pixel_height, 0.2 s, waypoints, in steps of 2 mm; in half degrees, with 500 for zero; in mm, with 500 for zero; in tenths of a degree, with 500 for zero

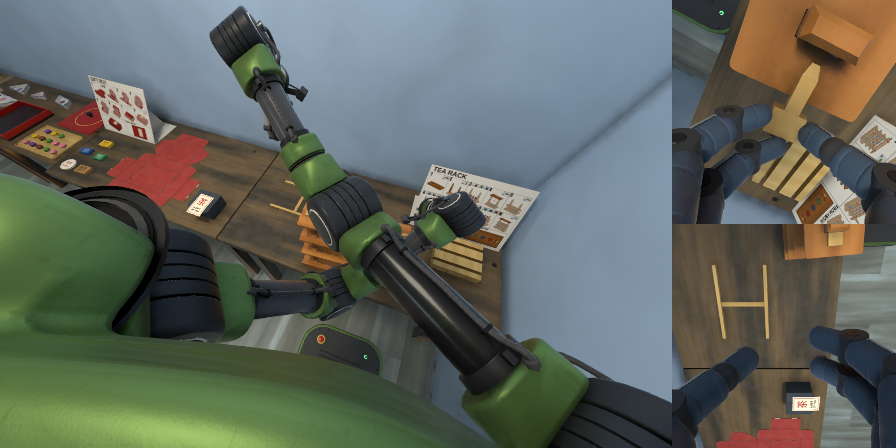R -143 398 534, 0 100 0, -27 0 -96, 34, tips 0 -26 145, 12 25 147, -12 25 147. L 257 623 322, 0 100 -2, -6 2 100, 11, tips 0 18 145, 12 -16 147, -12 -4 146. Base. Camera 1720, 0 86 51, 100 0 0

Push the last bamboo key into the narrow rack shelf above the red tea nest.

R283129661500500500499t500501500i500500500m500500500 L415236546500500500489t500495498i500510496m500500500 B500500500
